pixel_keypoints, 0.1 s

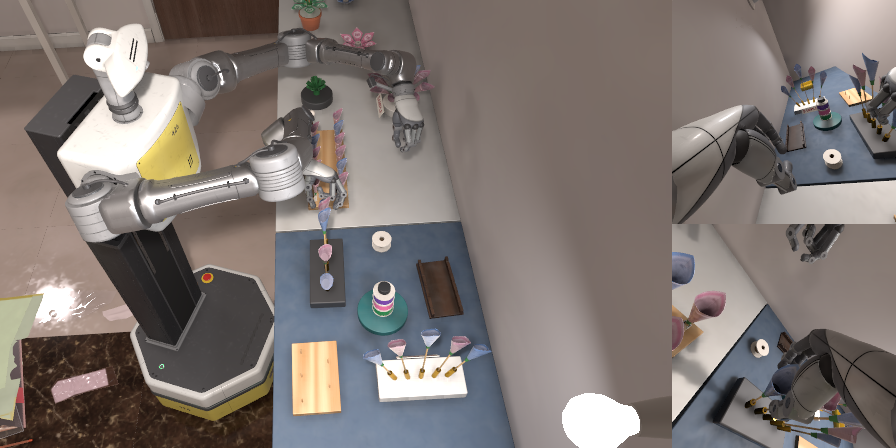R -32 -59 1585, 4 88 48, 100 -1 -8, 47, tips 13 19 134, 26 82 135, 7 82 135, -11 43 71. L 185 -217 1611, -10 82 56, -39 -55 74, 4, tips 17 -36 122, 18 -65 124, 7 -47 80, -11 -44 71. Base. Camera 1397, -3 -61 -79

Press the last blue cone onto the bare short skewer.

R485416504475474505501473504t499500500i500500500m500500499r500500500 L570328500t500500500i500500500m500500500r500500500 B500500500
